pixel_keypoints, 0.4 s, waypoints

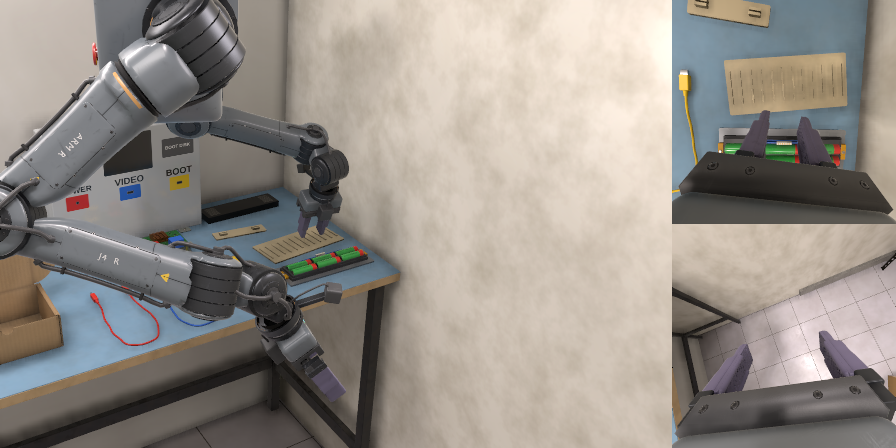R -22 230 1232, 44 67 60, 39 46 -79, 94. L -61 13 1932, -23 68 70, 90 -13 42, 40. Base. Camera 969, 6 -89 -45

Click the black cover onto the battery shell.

R449649501 L452420537469479528428472539 B500500500
